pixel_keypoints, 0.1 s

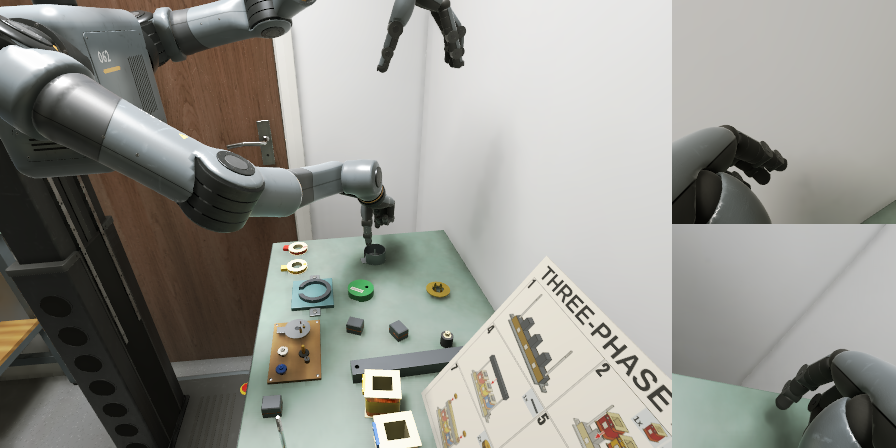R 102 19 948, 6 87 49, 46 -46 76, 47, tips 17 3 124, 27 89 125, 6 44 75, -13 40 67. L 134 -260 580, 6 87 48, -99 9 -4, 96, tips 17 13 122, 29 -106 123, 6 -107 125, -18 -107 121. Camera 550, -6 -87 -49

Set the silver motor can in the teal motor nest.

R538449474534522479543505473t500500500i500500500m500500500r500500500 L587131497547260497618252497
